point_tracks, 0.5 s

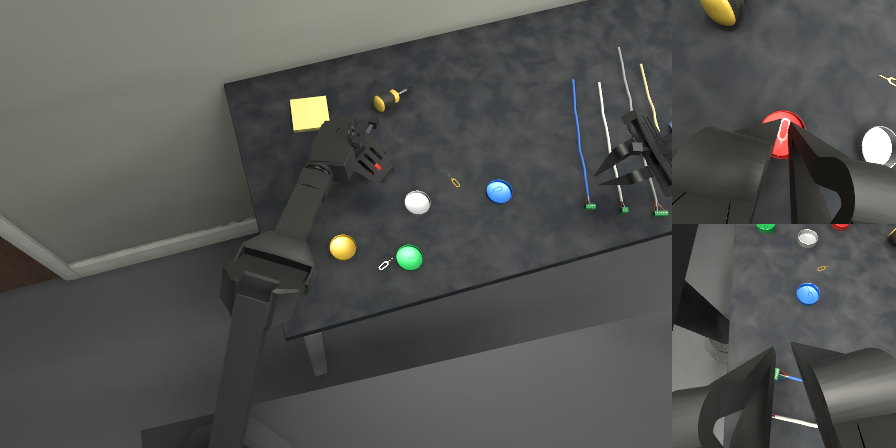R 469 -82 992, -56 39 73, -40 -90 18, 16. L 72 -127 1106, 34 9 94, 67 68 -31, 8. Camera 1804, -1 -39 -92
0: (671.4, 141.8, 0.904)
1: (608.3, 185.1, 0.989)
2: (598.4, 166.9, 0.995)
10: (352.7, 143.9, 0.994)
11: (376.9, 162.2, 1.102)
12: (367.0, 153.0, 1.110)

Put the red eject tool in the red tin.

0: (671.5, 141.9, 0.904)
1: (608.3, 185.2, 0.988)
2: (598.4, 167.0, 0.995)
10: (352.9, 146.8, 1.003)
11: (375.7, 163.1, 1.112)
12: (368.8, 156.5, 1.118)
